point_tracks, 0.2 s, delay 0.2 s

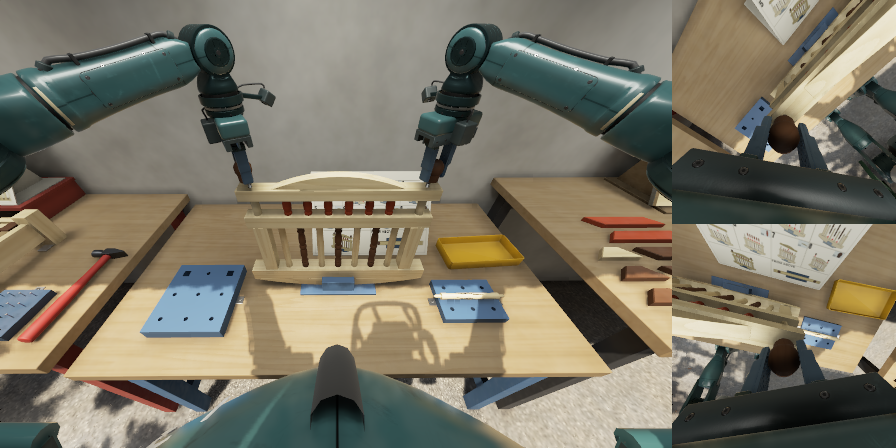R 208 -110 481, 0 75 67, 89 -30 34, 35. L -196 -109 481, 0 74 67, 50 58 -65, 35. Base. Head 0 42. Camera 640, 0 -75 -67
0: (451.7, 111.7, 0.401)
1: (422.4, 174.8, 0.471)
2: (441.3, 169.1, 0.490)
10: (225.4, 112.2, 0.400)
11: (246.8, 178.0, 0.463)
12: (240.9, 167.0, 0.498)
base: (0.000, 0.000, 0.000)
head: (0.004, 0.728)

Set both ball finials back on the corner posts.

0: (448.2, 118.0, 0.411)
1: (426.0, 177.0, 0.487)
2: (432.9, 174.9, 0.494)
10: (229.6, 118.5, 0.409)
11: (248.1, 178.5, 0.483)
12: (245.9, 174.4, 0.496)
